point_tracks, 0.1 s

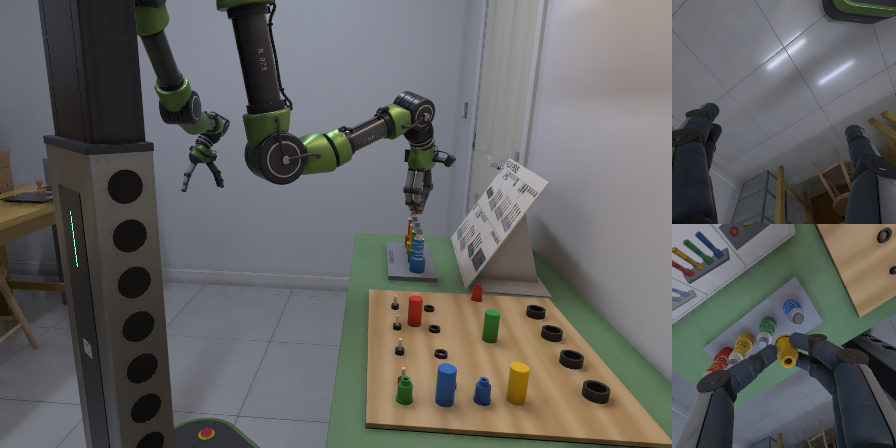R 206 -49 1174, -4 97 22, -57 16 -81, 11, tips 0 -14 144, 12 14 146, -12 14 146. L -498 -143 1768, -2 97 26, -70 17 -69, 126, tips 0 75 145, 12 -74 147, -12 -74 147. Base. Camera 433, 2 -97 -26
0: (421.9, 154.6, 1.148)
1: (420.7, 202.4, 1.187)
2: (415.4, 204.0, 1.162)
3: (0.000, -0.014, 0.144)
4: (0.012, 0.014, 0.146)
5: (-0.012, 0.014, 0.146)
10: (200.2, 152.5, 1.737)
11: (183.7, 187.0, 1.717)
12: (218.9, 182.6, 1.818)
13: (0.000, 0.075, 0.145)
14: (0.012, -0.074, 0.147)
15: (-0.012, -0.074, 0.147)
base: (0.000, 0.000, 0.000)

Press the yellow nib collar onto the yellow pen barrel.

0: (419.4, 154.3, 1.217)
1: (417.1, 199.9, 1.251)
2: (414.4, 200.8, 1.234)
3: (0.000, 0.002, 0.136)
4: (0.012, 0.000, 0.140)
5: (-0.012, 0.000, 0.140)
10: (200.1, 152.5, 1.736)
11: (183.7, 187.0, 1.717)
12: (218.8, 182.6, 1.818)
